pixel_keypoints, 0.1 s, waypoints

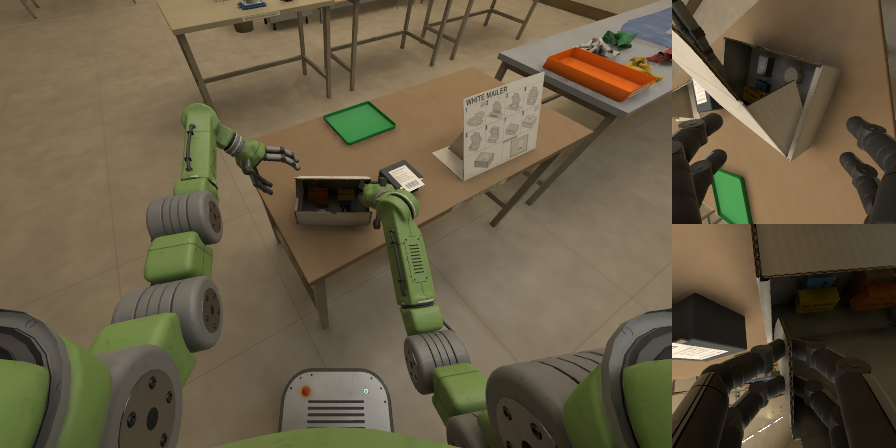R 106 -111 818, -13 -32 94, -99 -2 -15, 0, tips 18 -4 146, 18 8 146, -18 8 146, -18 -4 145. L -169 -150 801, 64 38 67, -74 53 40, 108, tips 19 62 147, 18 -62 147, -18 -62 147, -18 62 147. Base. Head 0 55. Camera 743, 0 -57 -82

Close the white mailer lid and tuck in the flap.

R543459500535447500529447500t500528481i500456464m500456462r500537474 L421398509438448512468409507t500503500i500496500m500496500r500504500 E500500
